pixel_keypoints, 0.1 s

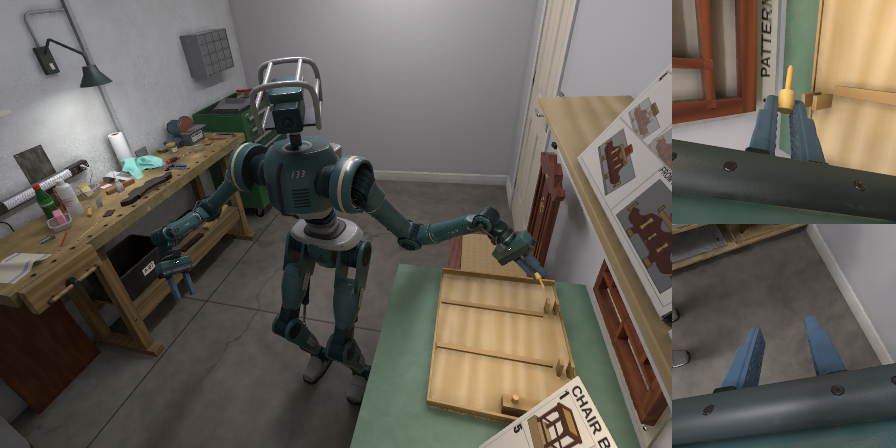R -512 235 1250, 39 91 -10, -59 17 -79, 41. L 578 141 1060, 67 74 -9, -45 51 73, 13. Base. Camera 1713, -10 -84 -54

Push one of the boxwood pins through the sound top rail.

R336553500 L668514521695561517701556528 B500500500
